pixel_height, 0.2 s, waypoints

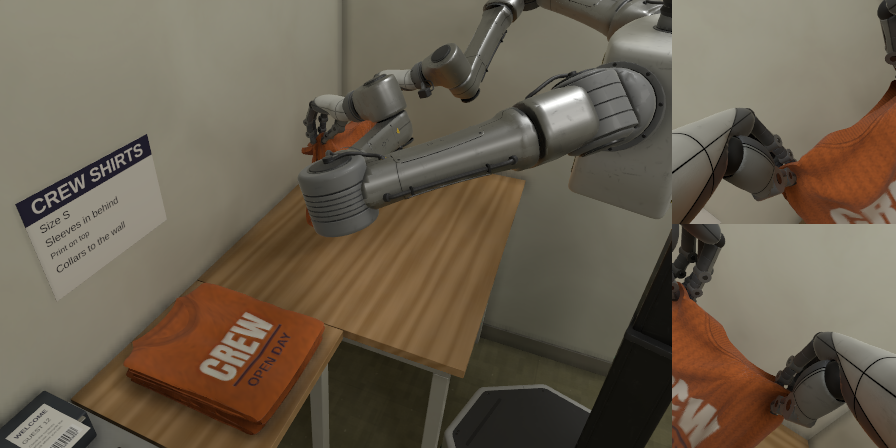R 101 498 1241, -29 92 25, -82 -38 43, 7, tips 16 38 135, 26 61 137, 5 60 137, -12 55 131. L -35 497 1090, -30 92 26, 68 40 -61, 0, tips 17 -43 134, 26 -59 137, 7 -59 137, -11 -51 131. Base. Camera 854, 0 56 83, 100 0 0

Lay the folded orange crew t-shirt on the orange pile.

R375111358501500500493t507546475i494473487m501483491r500495498 L321136358501500500499t506459477i492529486m498516491r500499500 B471543520
